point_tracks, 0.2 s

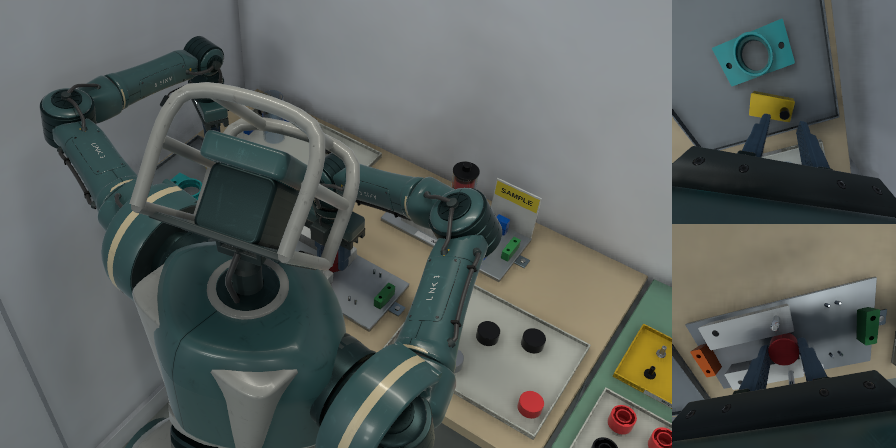R -6 61 1526, 0 69 72, 80 43 -41, 38. L -256 -174 1705, -2 69 73, -39 -68 62, 38. Base. Camera 1192, 1 -69 -72
0: (331.5, 210.4, 1.440)
1: (319.3, 249.1, 1.538)
2: (344.4, 263.0, 1.514)
10: (206.5, 92.8, 1.617)
11: (207.5, 130.7, 1.723)
12: (215.9, 147.7, 1.687)
base: (0.000, 0.000, 0.000)

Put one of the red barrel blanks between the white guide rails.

0: (331.5, 212.8, 1.444)
1: (321.1, 252.3, 1.541)
2: (342.3, 264.1, 1.520)
